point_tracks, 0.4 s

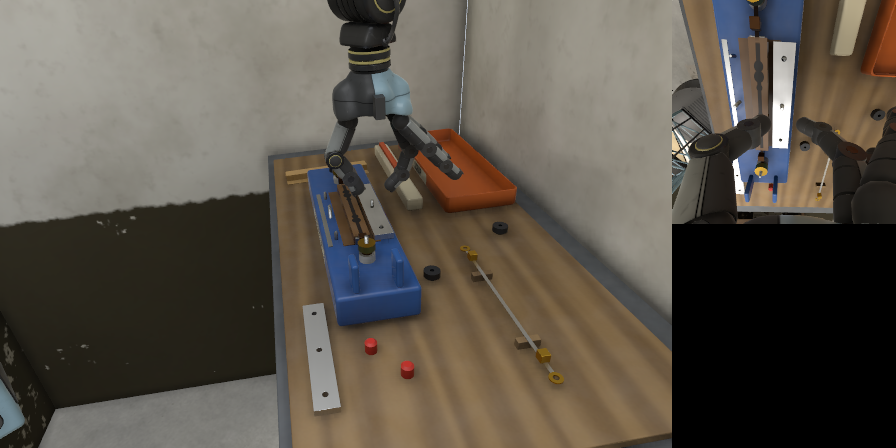R 62 -70 755, 8 86 50, 99 -14 8, 33, tips 0 -29 175, 30 125 157, 0 27 178, -30 123 159. Camera 455, -7 -86 -50
0: (370.4, 106.1, 0.694)
1: (357.4, 181.6, 0.753)
2: (389.3, 177.4, 0.757)
3: (0.000, -0.029, 0.175)
4: (0.030, 0.125, 0.157)
5: (0.000, 0.027, 0.178)
6: (-0.030, 0.123, 0.159)

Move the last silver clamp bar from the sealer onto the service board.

0: (370.8, 107.9, 0.695)
1: (358.1, 183.0, 0.754)
2: (389.3, 178.9, 0.758)
4: (0.030, 0.124, 0.157)
5: (0.000, 0.025, 0.178)
6: (-0.030, 0.125, 0.157)
